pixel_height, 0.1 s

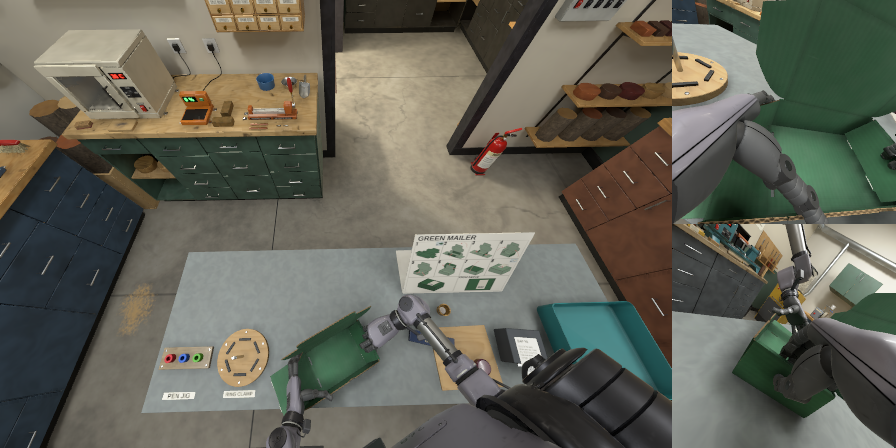R 123 920 -7, -34 92 -20, -79 -39 -47, 18, tips 15 35 122, 22 69 125, 5 68 125, -11 41 62, -27 38 56. L -69 929 -97, 65 62 43, 63 -13 -76, 96, tips 27 39 106, 29 -130 106, 5 -131 107, -18 -127 107, -44 -119 89. Base. Camera 973, 0 89 46, 100 0 0

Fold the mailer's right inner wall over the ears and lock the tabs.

R370341053499500503483t501505499i499492498m500493497r500500500l500500500 L316371040503501502500t488494505i500501501m500500500r500499500l500499499
